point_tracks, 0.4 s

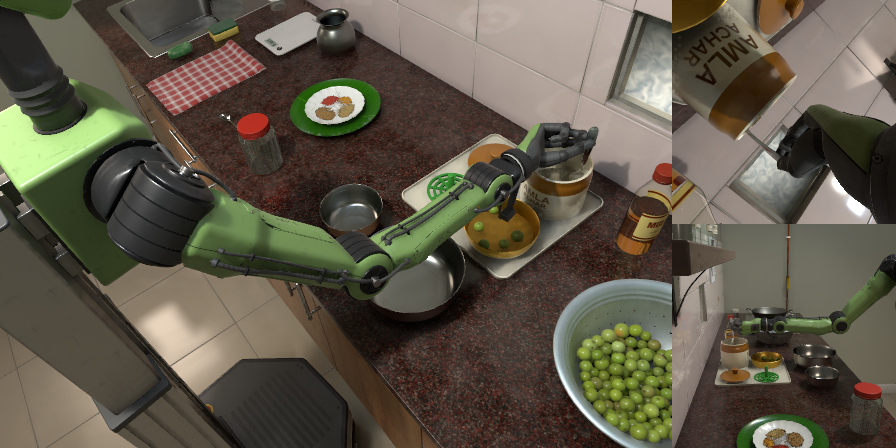R 471 -153 974, 97 -11 -20, 7 -68 73, 0, tips 11 38 124, 20 49 124, 6 49 126, -10 38 58. Base. Camera 894, -15 -64 -76
0: (518.3, 150.6, 0.998)
1: (586.2, 144.8, 0.967)
2: (583.3, 138.7, 0.981)
3: (0.011, 0.038, 0.124)
4: (0.020, 0.049, 0.124)
5: (0.006, 0.049, 0.126)
6: (-0.010, 0.038, 0.058)
base: (0.000, 0.000, 0.000)

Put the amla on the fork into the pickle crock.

0: (514.6, 131.0, 0.971)
1: (584.3, 124.6, 0.940)
2: (581.2, 118.7, 0.955)
3: (0.016, 0.068, 0.109)
4: (0.019, 0.035, 0.117)
5: (0.004, 0.033, 0.116)
6: (-0.010, 0.037, 0.058)
